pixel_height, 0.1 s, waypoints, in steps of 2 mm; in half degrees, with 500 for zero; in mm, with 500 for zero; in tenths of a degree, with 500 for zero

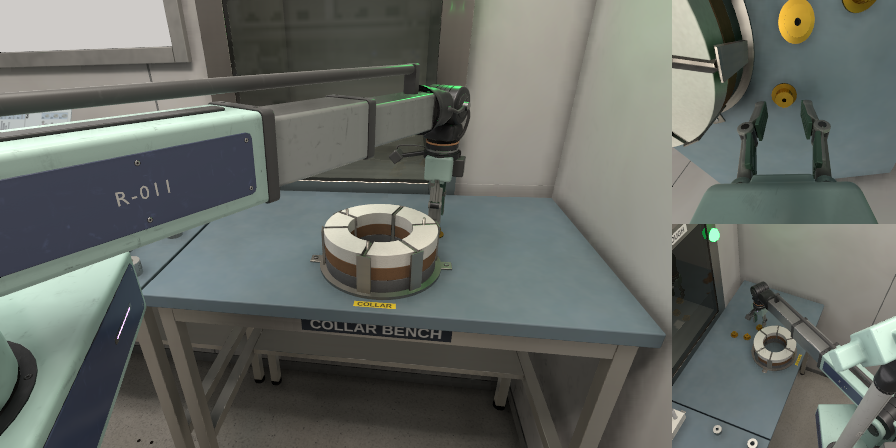R 203 362 761, 0 100 0, 36 0 93, 44. Base. Camera 1174, -2 45 89, 100 4 0

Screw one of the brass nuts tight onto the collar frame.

R435220397500500500500 B500500500
